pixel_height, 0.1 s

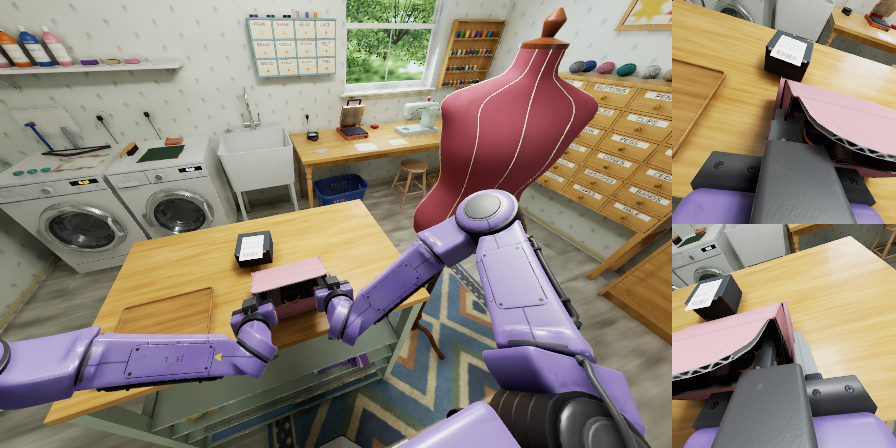R -34 561 404, -27 46 85, 96 5 28, 28. L -223 561 343, -29 46 84, 93 -6 35, 2. Base. Camera 661, 0 65 76, 100 0 0

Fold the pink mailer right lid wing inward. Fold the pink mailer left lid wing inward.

R325279105500500500500 L256297100500500500498 B500500500
